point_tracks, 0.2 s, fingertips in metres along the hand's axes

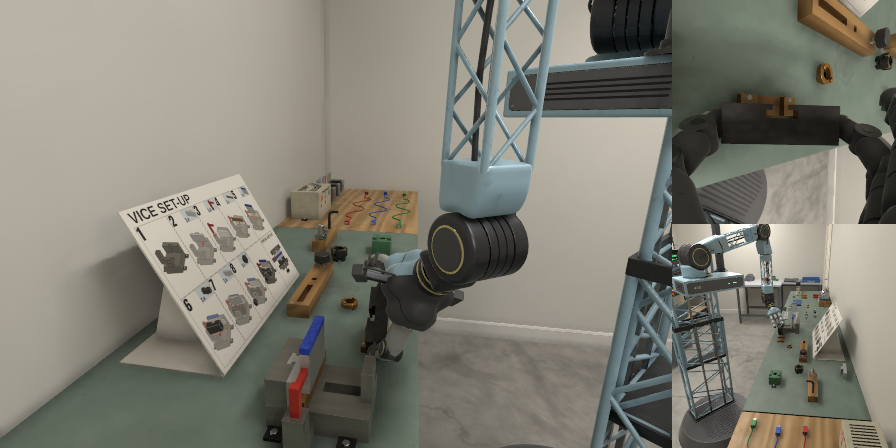R 79 156 676, -29 48 83, 17 -83 54, 94, tips 0 -63 176, 30 95 176, 0 55 178, -30 99 175. Base. Camera 401, 0 -96 -26
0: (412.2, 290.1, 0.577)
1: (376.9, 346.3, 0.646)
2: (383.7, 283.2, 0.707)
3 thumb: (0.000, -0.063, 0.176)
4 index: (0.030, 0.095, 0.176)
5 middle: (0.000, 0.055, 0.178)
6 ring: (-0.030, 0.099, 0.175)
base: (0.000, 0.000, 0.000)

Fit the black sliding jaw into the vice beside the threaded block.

0: (412.9, 287.5, 0.569)
1: (377.9, 337.5, 0.646)
2: (383.7, 281.8, 0.696)
3 thumb: (0.000, -0.025, 0.171)
4 index: (0.030, 0.094, 0.177)
5 middle: (0.000, 0.004, 0.165)
6 ring: (-0.030, 0.100, 0.175)
